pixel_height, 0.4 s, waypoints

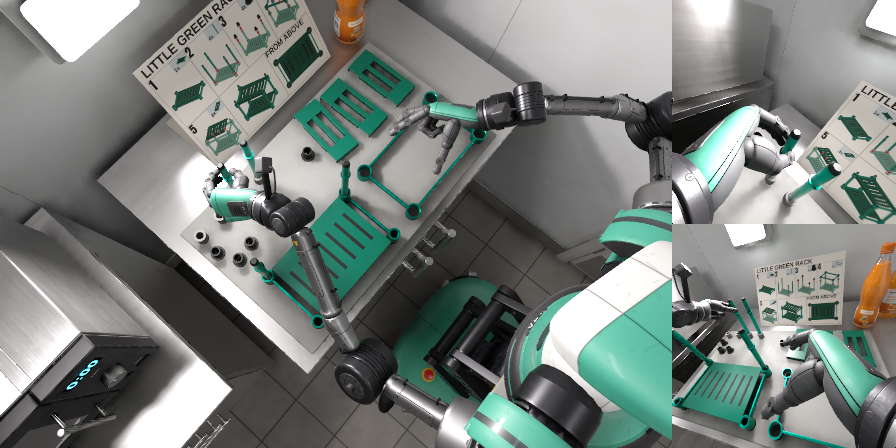R 160 858 384, -54 67 -52, -70 -1 71, 96, tips 15 -12 123, 23 106 124, 6 106 125, -10 40 67, -22 39 59. L -228 886 339, -25 62 74, 95 0 32, 16, tips 15 -31 124, 23 -62 126, 6 -62 126, -10 -40 66, -21 -39 60. Base. Camera 1069, 0 97 26, 100 0 0

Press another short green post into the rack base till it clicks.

R415148211t500500500i500500500r500500500l500500500 L224174183500500500484t500494498i500505500m500505499r500500500l500500500 B500500500
